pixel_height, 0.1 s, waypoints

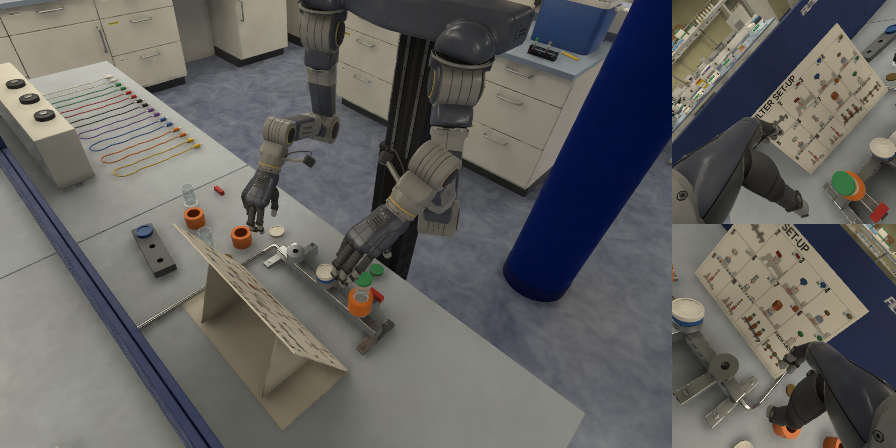R -153 751 810, 1 100 0, -43 1 -90, 56, tips 15 11 124, 23 83 125, 6 82 125, -10 40 66, -21 39 60. L 79 602 537, 0 100 0, 88 0 48, 96, tips 15 12 123, 21 -106 124, 4 -106 125, -13 -107 122, -28 -104 102. Base. Camera 895, 3 68 73, 100 -4 0

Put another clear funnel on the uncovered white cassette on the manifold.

R240204143500527501501t500500500i501500500m500500500r500500500l500500500 L361262292500500500500
